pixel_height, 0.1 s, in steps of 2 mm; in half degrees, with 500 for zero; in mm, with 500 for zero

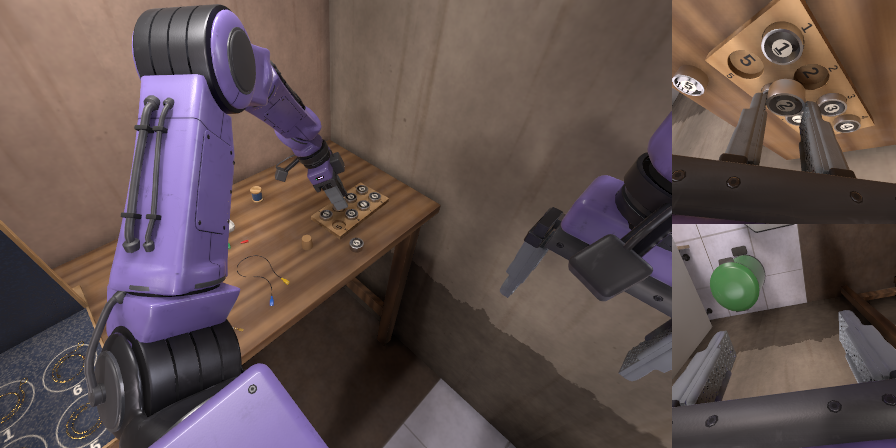R 211 262 144, 0 100 0, -67 0 74, 94. L 11 506 591, 42 91 0, 0 0 100, 32. Camera 1387, 0 71 71, 100 0 0

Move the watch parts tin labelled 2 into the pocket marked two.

R570316562 L339195435500500500497
